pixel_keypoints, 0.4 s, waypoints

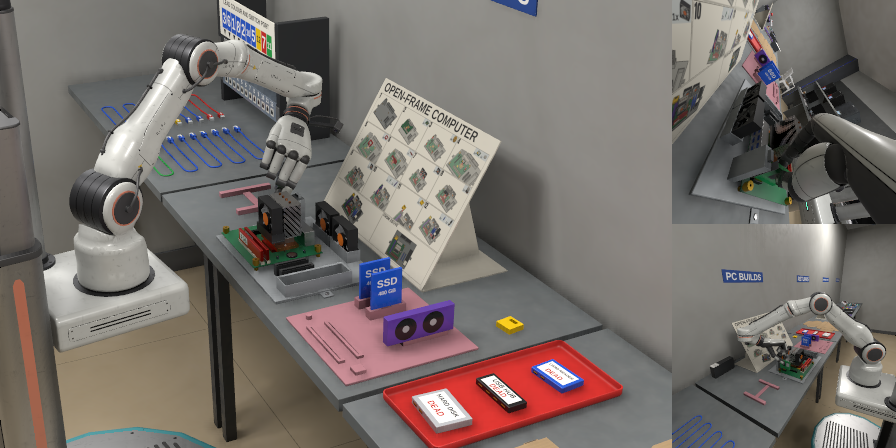R -134 -63 2495, -38 92 12, 16 19 -97, 0, tips 17 58 175, 24 79 177, 9 64 90, -14 61 80, -31 59 72. Base. Camera 1888, 0 -91 -42

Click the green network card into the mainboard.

R462394501443462502443465499t517540480i507462480m500499500r500500500l501500501 B500500500
